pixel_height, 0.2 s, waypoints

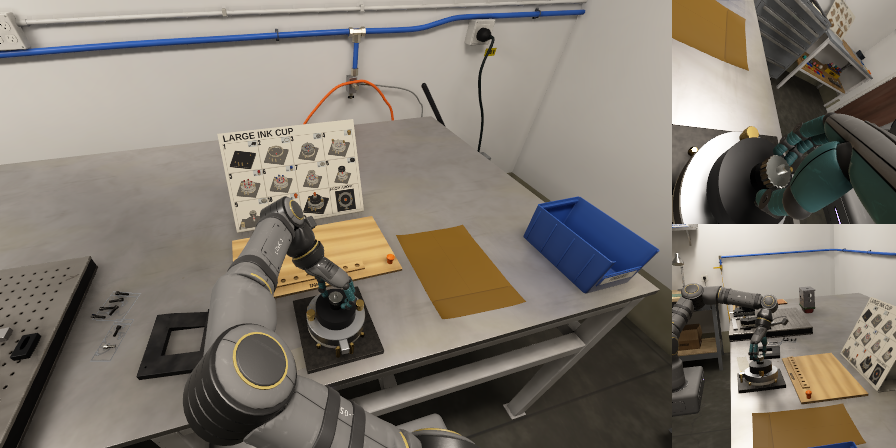R -1 553 407, -1 100 0, 88 1 -47, 36, tips 12 16 104, 20 64 105, 5 64 105. Base. Camera 661, 0 65 76, 100 0 0

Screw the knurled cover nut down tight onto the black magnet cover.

R334297108500432499501t500500500i500501500m500500500 B501500500
